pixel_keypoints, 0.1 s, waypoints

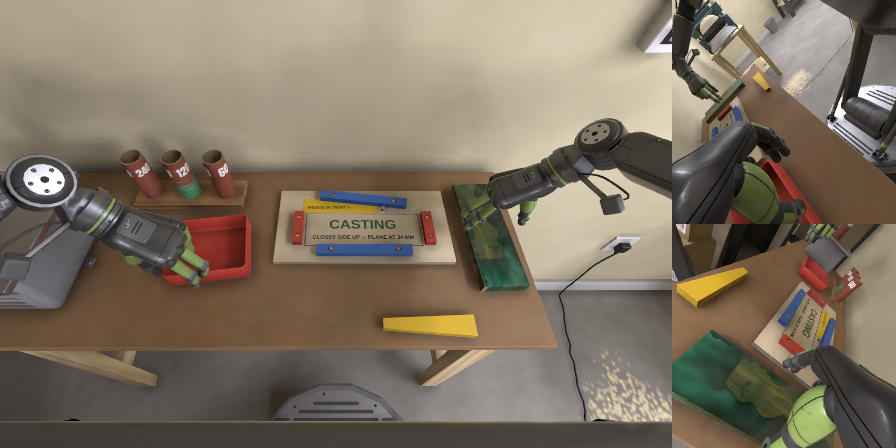R 330 -5 680, 0 55 83, -100 3 -2, 96, tips 15 -12 123, 23 104 125, 7 106 125, -10 40 66, -22 39 59. L -270 85 554, 0 55 83, -98 -15 10, 54, tips 15 -12 124, 23 -82 125, 6 -81 125, -10 -40 66, -22 -39 60. Base. Head 0 56. Camera 1397, 0 -56 -83

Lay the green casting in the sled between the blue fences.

R679447516681500514626502515t501500500i500501500m500501500r500499499l500499500 L306519500322569500359579501t500500500i500500500m500500500r500500499l500500500 B500500500 E504499
